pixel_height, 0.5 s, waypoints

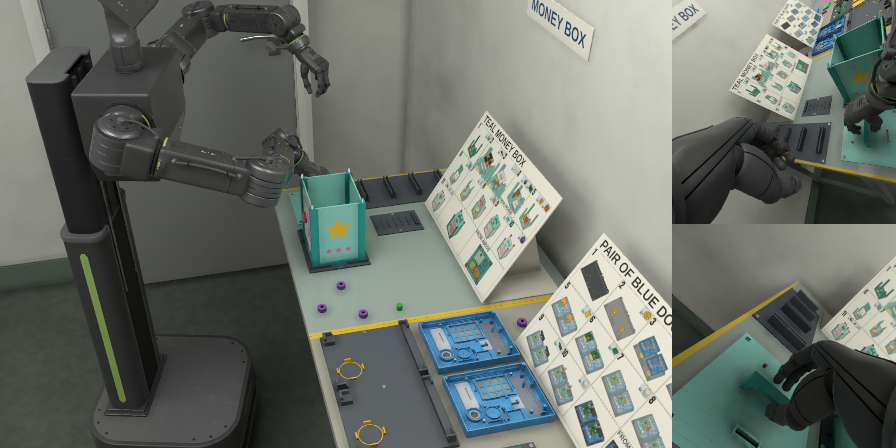R -67 1059 1636, 0 100 0, 98 0 22, 22, tips 12 22 105, 20 56 106, 5 57 105, -9 34 56, -18 33 50. L -73 832 1805, 0 100 0, -85 0 52, 15, tips 13 -25 104, 20 -53 105, 5 -53 105, -8 -34 55, -18 -33 50. Base. Camera 1092, -1 58 82, 100 2 0

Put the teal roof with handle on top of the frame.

R317195031500500500488t500506500i500492500m500495500l500500500 L313090259t500500500i500501500m500500500r500500499l501500500 B500500500
